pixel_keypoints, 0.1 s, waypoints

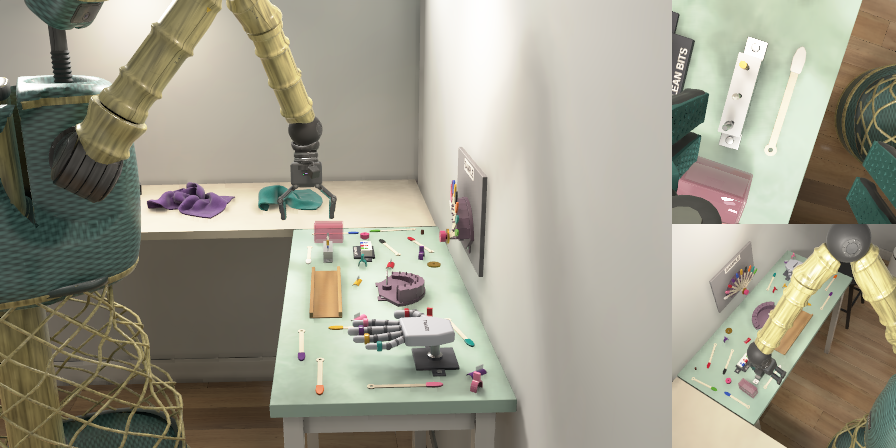R -74 -15 1954, 2 99 13, -100 2 -1, 112. Camera 677, -2 -95 -31

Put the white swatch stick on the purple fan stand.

R470421502497488502444490501
